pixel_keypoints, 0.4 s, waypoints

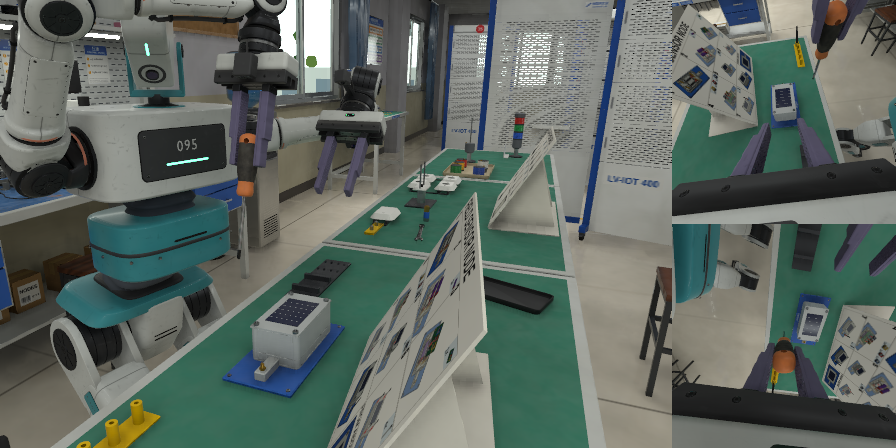R -143 -106 795, -10 99 1, 93 10 -35, 32. L -4 -69 909, -24 87 -43, -94 -10 32, 46. Base. Camera 427, 1 -96 -29

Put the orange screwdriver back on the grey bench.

R406322529409429508421427539 L512367499481441499514446499
